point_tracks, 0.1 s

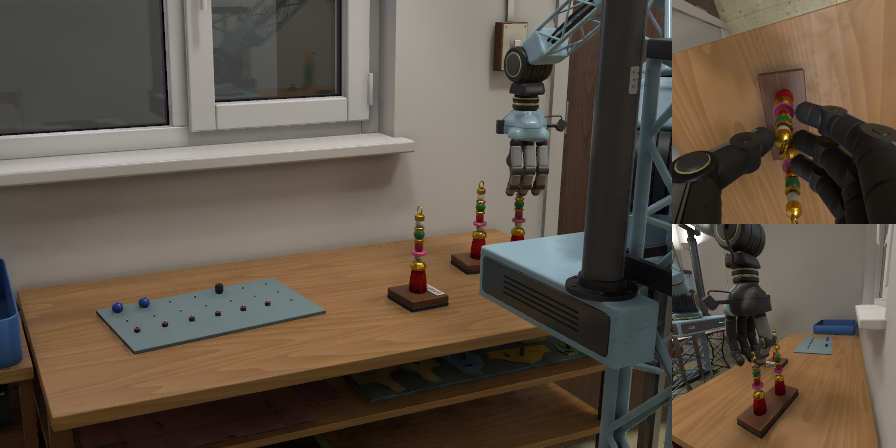R 430 -92 2011, -1 97 26, 11 26 -96, 17, tips 0 -22 175, 30 19 178, 0 19 178, -30 19 178. Base. Camera 629, 0 -97 -26
0: (522.8, 132.3, 1.980)
1: (517.1, 181.7, 2.029)
2: (522.1, 185.1, 1.993)
3: (0.000, -0.022, 0.175)
4: (0.030, 0.019, 0.178)
5: (0.000, 0.019, 0.178)
6: (-0.030, 0.019, 0.178)
base: (0.000, 0.000, 0.000)

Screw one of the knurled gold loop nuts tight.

0: (523.0, 132.3, 1.979)
1: (518.3, 181.8, 2.027)
2: (521.3, 185.1, 1.993)
3: (0.000, -0.021, 0.175)
4: (0.030, 0.020, 0.178)
5: (0.000, 0.017, 0.178)
6: (-0.030, 0.018, 0.178)
